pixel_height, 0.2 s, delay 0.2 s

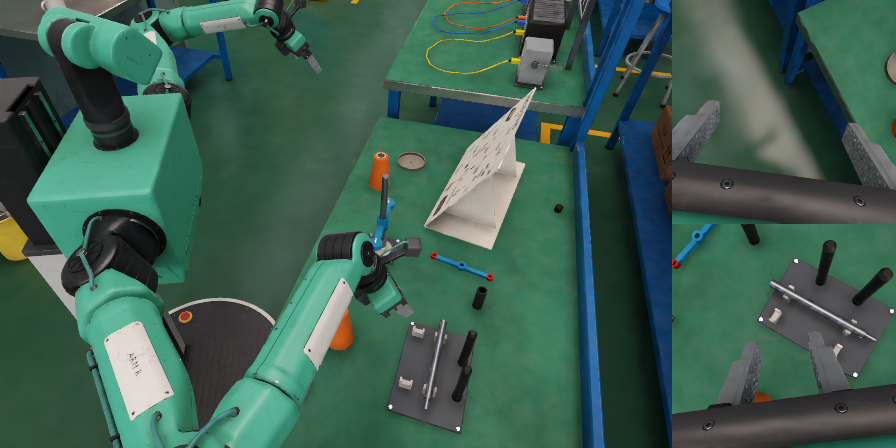R 105 709 497, 50 85 18, 35 0 -94, 42. L -105 626 1324, 41 86 31, 57 2 -82, 110. Base. Camera 921, -2 71 70, 100 2 0

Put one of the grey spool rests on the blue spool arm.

R399297213499500500500 L306061292499500500500 B500586459
